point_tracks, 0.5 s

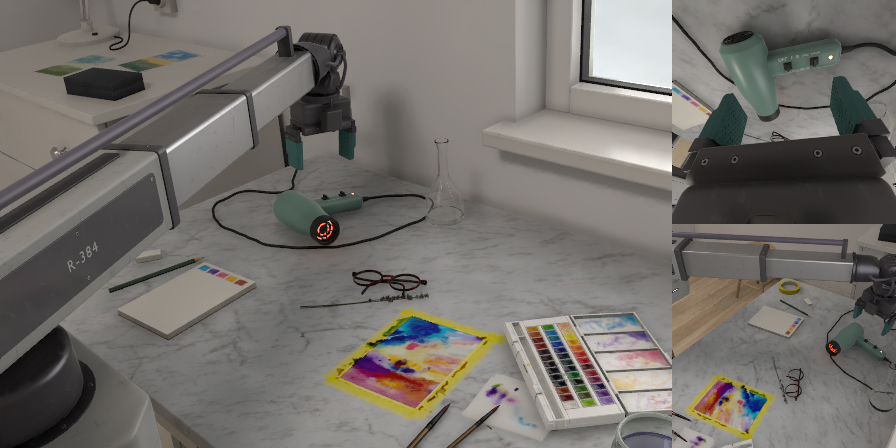R -26 -122 1439, 1 92 39, 85 -21 48, 94. Camera 635, -10 -90 -43
0: (319.0, 88.8, 1.392)
1: (292.5, 160.4, 1.412)
2: (347.4, 149.4, 1.466)

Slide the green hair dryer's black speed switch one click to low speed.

done
